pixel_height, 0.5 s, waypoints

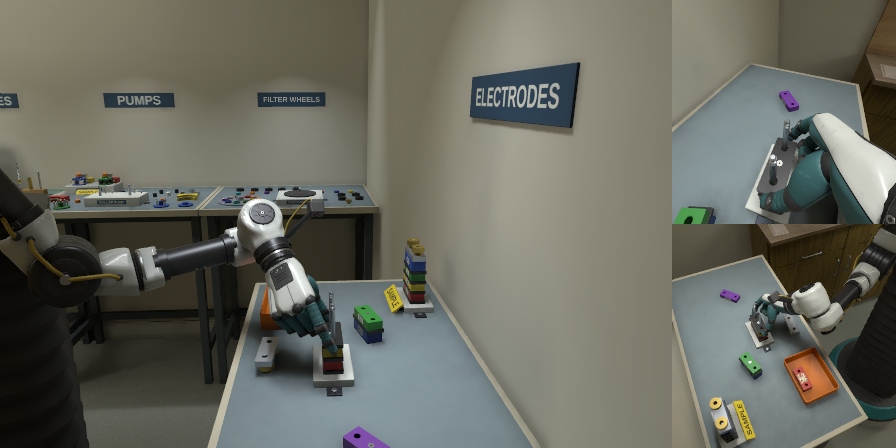R -12 366 690, 53 84 3, 5 1 -100, 52, tips 16 2 125, 15 91 125, 6 45 63, -10 43 56, -22 42 50. Base. Camera 432, 0 26 97, 100 0 0

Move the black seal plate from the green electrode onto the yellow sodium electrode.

R329332066500500500504t500497500i500503500m500499500r500499500l501500500 B500500500
